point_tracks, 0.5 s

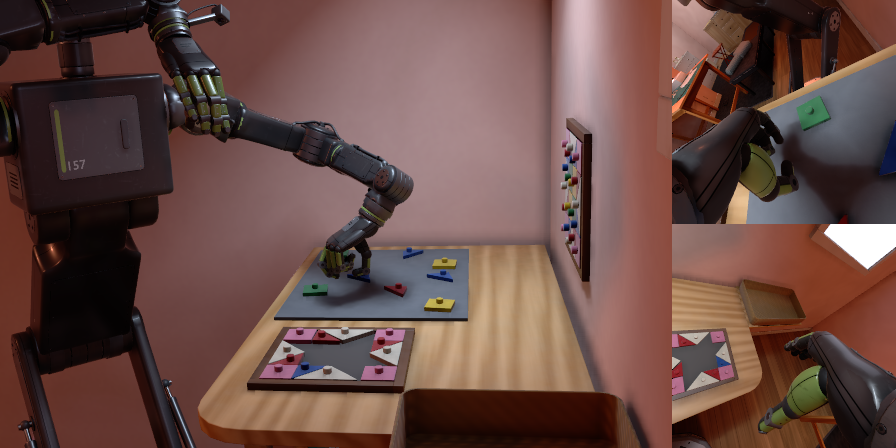R -205 -157 1225, 5 97 23, 56 16 -81, 96, tips 15 -12 123, 21 106 124, 4 106 125, -13 107 122, -28 104 102. L 22 116 1625, 6 97 22, 99 -9 14, 14, tips 17 -26 107, 17 -68 108, 7 -43 74, -10 -40 66, -22 -39 60. Base. Camera 1311, -6 -97 -23
0: (197.1, 44.9, 1.198)
1: (189.2, 121.2, 1.273)
2: (220.6, 125.2, 1.178)
3: (0.015, -0.012, 0.123)
4: (0.021, 0.106, 0.124)
5: (0.004, 0.106, 0.125)
6: (-0.013, 0.107, 0.122)
7: (-0.028, 0.104, 0.102)
10: (342.3, 222.6, 1.599)
11: (353.5, 277.9, 1.628)
12: (337.4, 279.5, 1.623)
13: (0.017, -0.026, 0.107)
14: (0.017, -0.068, 0.108)
15: (0.007, -0.043, 0.074)
16: (-0.010, -0.040, 0.066)
17: (-0.022, -0.039, 0.060)
base: (0.000, 0.000, 0.000)

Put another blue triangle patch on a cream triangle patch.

0: (197.1, 44.9, 1.198)
1: (189.3, 121.2, 1.273)
2: (220.7, 125.2, 1.178)
10: (356.3, 214.3, 1.706)
11: (366.5, 266.2, 1.736)
12: (351.4, 267.7, 1.731)
13: (0.017, -0.026, 0.106)
17: (-0.021, -0.039, 0.059)
